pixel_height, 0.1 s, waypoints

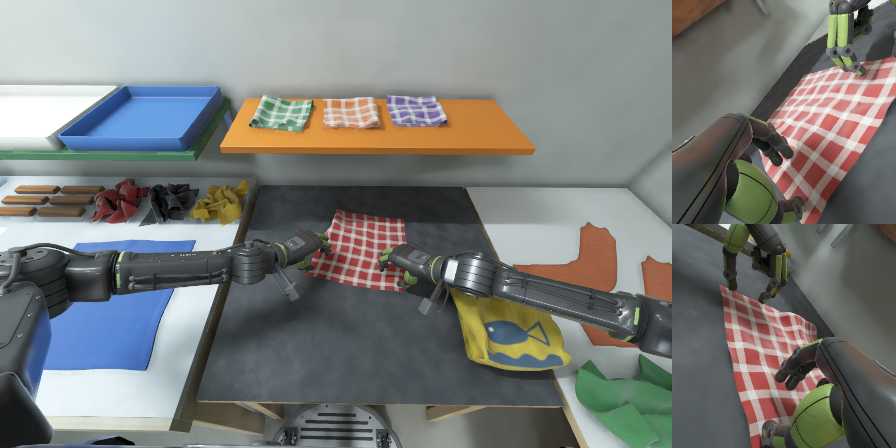R 143 582 336, -16 97 18, -66 -24 72, 40, tips 15 19 124, 23 74 125, 6 74 125, -9 41 66, -21 39 60. L -49 579 382, 22 94 25, -64 33 -69, 40, tips 15 -19 124, 24 -74 125, 6 -74 125, -10 -40 67, -21 -39 60. Base. Camera 610, 0 75 66, 100 0 0

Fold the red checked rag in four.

R390276020500500500499t500500500m500500500r500500498l500500499 L317260023500500500501t500500500i500500500m500500500r500500499l500500500 B500500500
